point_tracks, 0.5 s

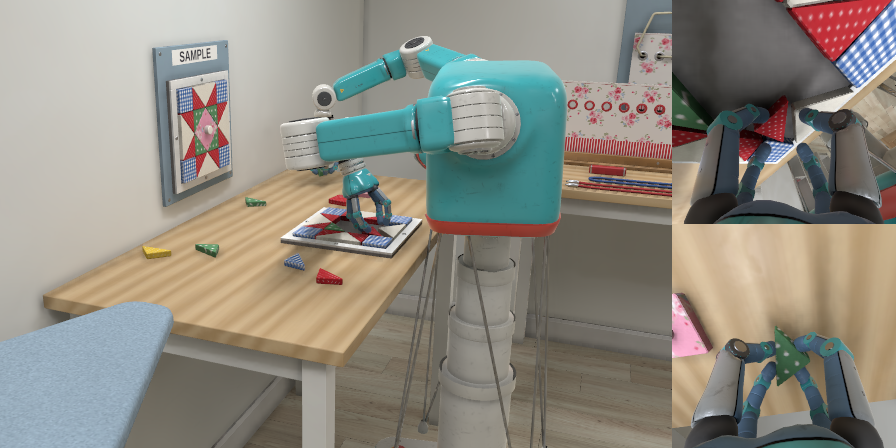R -35 -157 2090, 0 95 30, -19 -30 94, 28, tips 0 -17 121, 23 0 122, 0 24 123, -18 0 121. L 86 0 1623, 36 93 8, 50 -26 82, 48, tips 0 31 123, 30 0 123, 0 -30 123, -30 0 123. Base. Camera 535, 1 -95 -31
0: (323.1, 128.9, 2.053)
1: (324.7, 171.3, 2.067)
2: (321.8, 167.6, 2.112)
3: (0.000, -0.017, 0.121)
4: (0.023, 0.000, 0.122)
5: (0.000, 0.024, 0.123)
6: (-0.018, 0.000, 0.121)
10: (354.3, 173.6, 1.614)
11: (379.6, 219.0, 1.651)
12: (366.0, 226.8, 1.595)
13: (0.000, 0.031, 0.123)
14: (0.030, 0.000, 0.123)
15: (0.000, -0.030, 0.123)
16: (-0.030, 0.000, 0.123)
base: (0.000, 0.000, 0.000)

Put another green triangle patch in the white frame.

0: (328.1, 129.2, 1.962)
1: (328.5, 173.1, 1.982)
2: (327.8, 170.3, 2.014)
3: (0.000, 0.000, 0.111)
4: (-0.010, 0.002, 0.101)
5: (0.002, -0.010, 0.102)
6: (0.008, 0.002, 0.105)
10: (361.1, 175.0, 1.597)
11: (386.4, 221.0, 1.634)
12: (372.9, 228.8, 1.578)
13: (0.000, 0.030, 0.123)
15: (0.000, -0.031, 0.123)
